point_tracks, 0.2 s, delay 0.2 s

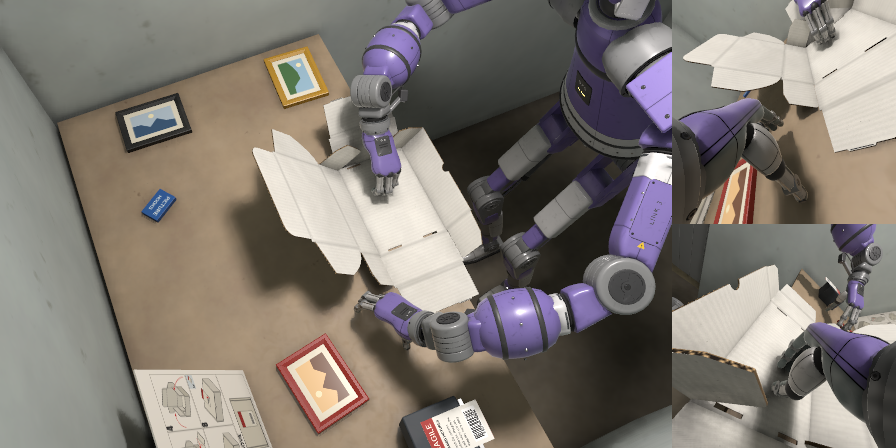R 107 -102 1471, -9 49 87, 36 83 -43, 24, tips 15 27 125, 21 65 126, 4 67 125, -13 67 122. L 104 203 1302, -20 46 86, 66 71 -23, 96, tips 15 12 123, 21 -105 124, 5 -106 125, -13 -107 122. Base. Camera 2092, 0 -44 -90
0: (390.2, 148.3, 1.367)
1: (377.8, 171.3, 1.480)
2: (385.2, 186.5, 1.462)
3: (0.015, 0.027, 0.125)
4: (0.021, 0.065, 0.126)
5: (0.004, 0.067, 0.125)
6: (-0.013, 0.067, 0.122)
10: (403.1, 301.3, 1.198)
11: (405.7, 343.8, 1.288)
12: (366.8, 301.3, 1.315)
13: (0.015, 0.012, 0.123)
14: (0.021, -0.105, 0.124)
15: (0.005, -0.106, 0.125)
16: (-0.013, -0.107, 0.122)
base: (0.000, 0.000, 0.000)

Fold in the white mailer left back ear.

0: (389.8, 150.6, 1.375)
1: (377.3, 172.7, 1.490)
2: (384.9, 188.5, 1.470)
3: (0.015, 0.029, 0.124)
4: (0.021, 0.073, 0.127)
5: (0.004, 0.067, 0.126)
10: (410.2, 279.5, 1.229)
11: (405.8, 326.6, 1.312)
12: (374.3, 280.6, 1.346)
13: (0.015, 0.011, 0.124)
14: (0.021, -0.106, 0.124)
15: (0.004, -0.106, 0.125)
